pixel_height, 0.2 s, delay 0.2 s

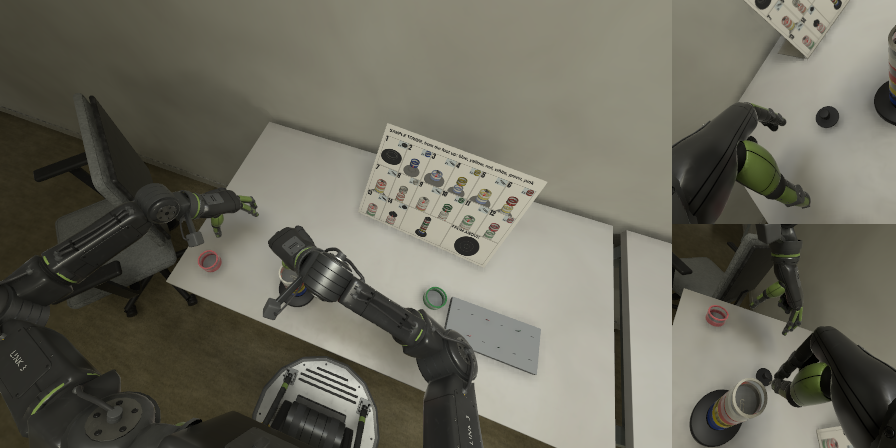R -114 650 229, -11 99 13, -64 -17 75, 0, tips 16 39 124, 17 49 125, 7 45 62, -10 43 56, -22 42 51. L -268 720 353, 0 100 1, -79 0 -62, 94, tips 15 8 124, 24 -101 126, 7 -101 125, -10 -41 66, -21 -39 59. Base. Camera 877, 0 90 44, 100 0 0

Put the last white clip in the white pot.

R287261210t502512496i501491497m500499501r500500500l501499501 L235221157500500500501t500500501i500501500m500500500r500500500l500500500 B500500500
